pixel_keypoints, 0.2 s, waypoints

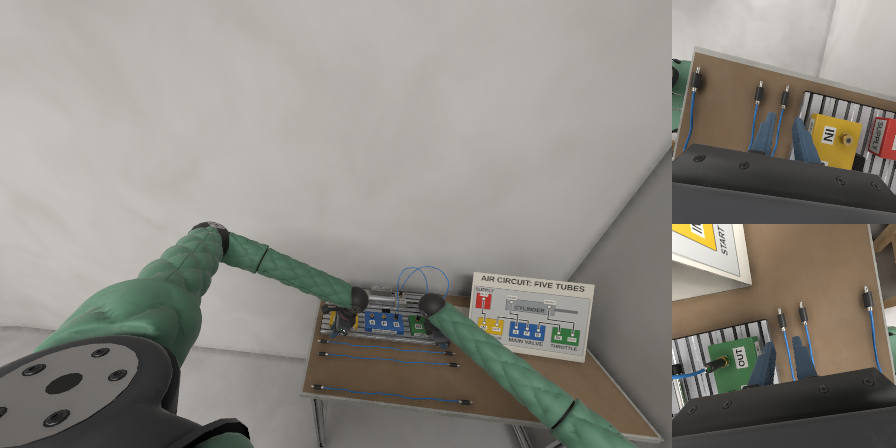R 398 441 840, 37 80 47, -10 53 -84, 24. L -10 419 876, -37 77 52, 10 -52 85, 24. Base. Camera 906, 0 -85 -53

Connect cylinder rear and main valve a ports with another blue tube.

R598648507604667504607684505 L509636506496652505495668505 B500500500
